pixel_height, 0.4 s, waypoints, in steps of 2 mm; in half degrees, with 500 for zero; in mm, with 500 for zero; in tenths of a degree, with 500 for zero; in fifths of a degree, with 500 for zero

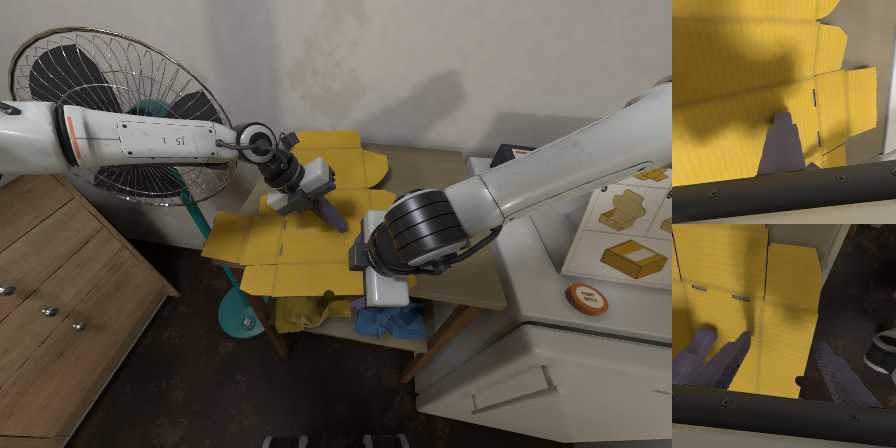R 41 420 247, -17 93 34, 0 34 -94, 90. L 13 417 376, 56 83 7, 83 -56 1, 0. Base. Head -1 48. Camera 1285, 0 74 67, 100 0 0

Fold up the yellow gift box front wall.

R358272432500499500500 L339227430499500503500 B500500500
